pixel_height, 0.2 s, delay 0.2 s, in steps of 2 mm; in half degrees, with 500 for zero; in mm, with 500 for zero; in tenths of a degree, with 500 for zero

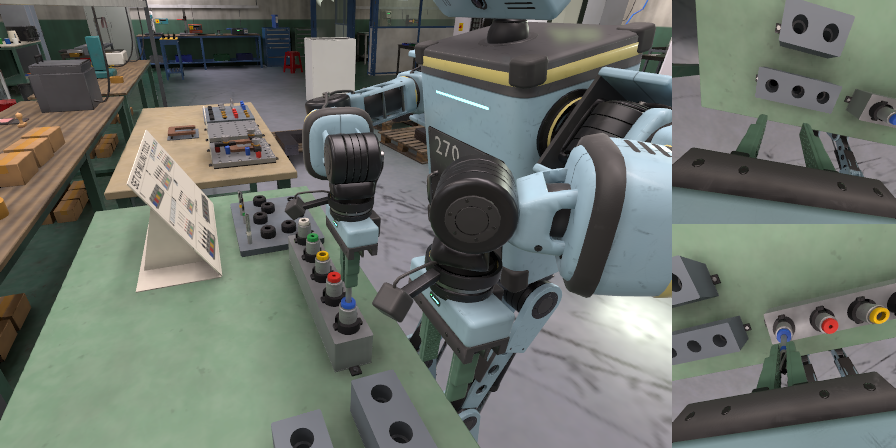R 24 393 532, 0 100 0, -32 0 95, 9. L 122 355 309, 0 100 0, -31 0 95, 46. Base. Camera 1413, 0 48 88, 100 -1 0

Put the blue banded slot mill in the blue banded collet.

R348289496499500500491 L441368529500500500500 B500500500
